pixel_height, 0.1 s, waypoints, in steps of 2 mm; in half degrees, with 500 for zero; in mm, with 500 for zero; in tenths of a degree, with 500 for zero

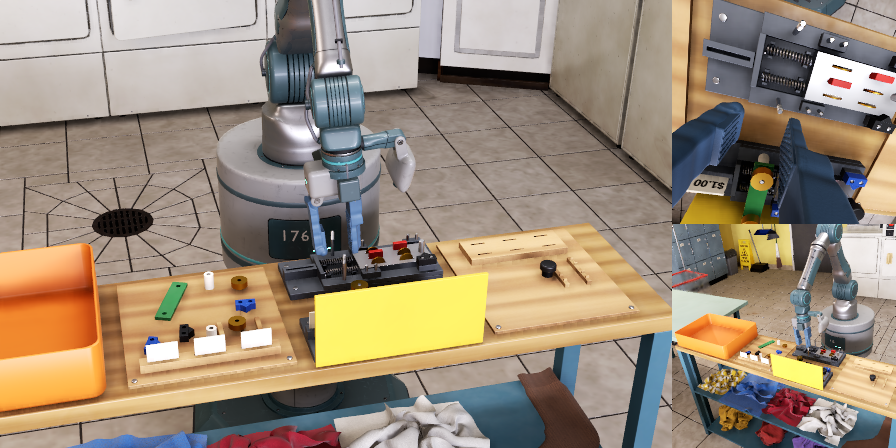R 23 828 1431, 8 100 1, 98 -8 20, 38. Base. Camera 1725, 0 48 87, 100 0 0

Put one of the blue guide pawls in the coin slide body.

R312248448499495501500 B500501500
